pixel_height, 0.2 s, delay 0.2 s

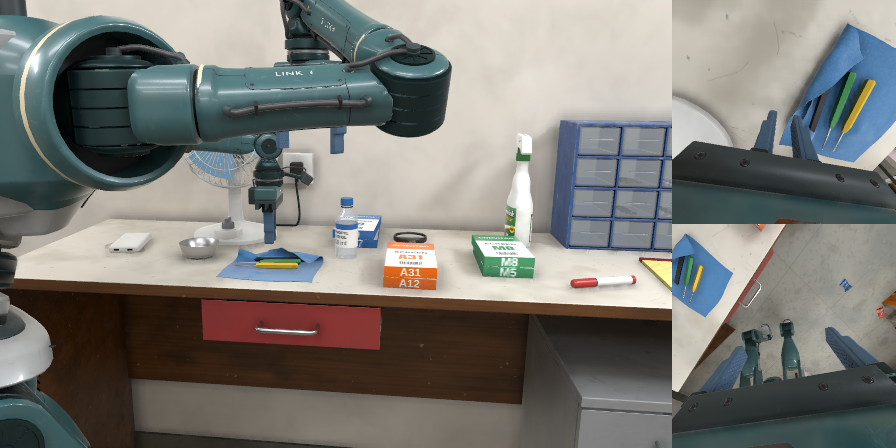R -42 75 906, 0 100 0, 72 0 -69, 110. L -148 320 1292, 0 100 -1, -5 -1 -100, 21. Base. Camera 469, 0 22 98, 100 -1 0

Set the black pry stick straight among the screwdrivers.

R308142395 L261231170500500500513 B500500500
